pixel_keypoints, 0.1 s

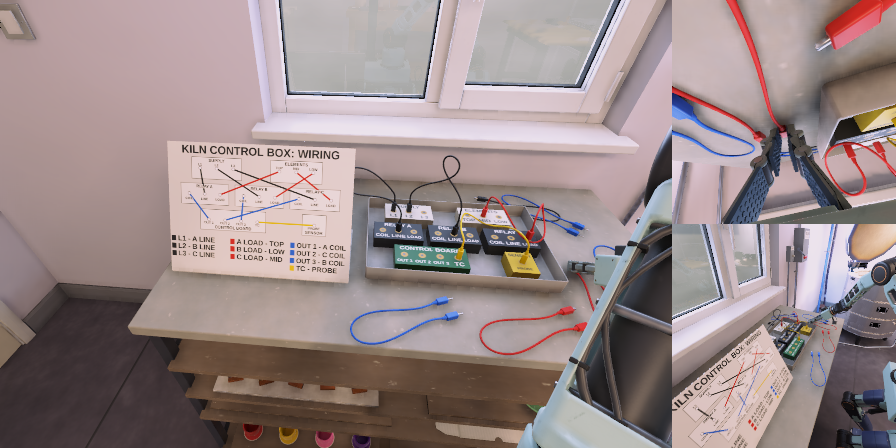R 568 100 767, 11 5 99, -99 -9 11, 11. Base. Camera 588, 0 -77 -63

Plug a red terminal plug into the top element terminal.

R780568496746562497737561496 B500500500
